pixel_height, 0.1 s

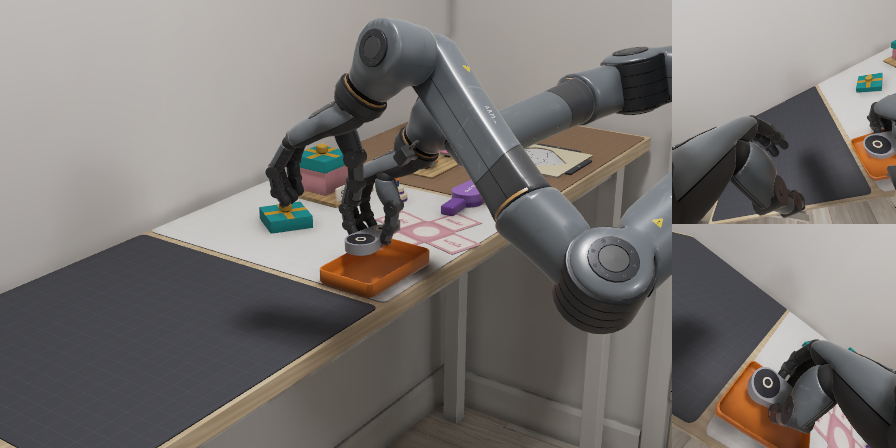R 40 584 1433, -3 100 -2, -79 -1 62, 34, tips 17 22 123, 26 74 125, 6 71 125, -14 68 121. L -26 458 1261, 3 100 6, 94 0 -35, 64, tips 17 -7 124, 27 -87 125, 6 -86 124, -16 -87 121. Camera 659, -1 37 93, 100 2 0

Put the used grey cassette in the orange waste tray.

R371231074500500500485t502522494i500487497m500495499r499497499 L323190202500500500501t500500500i500501500m500500500r500500500
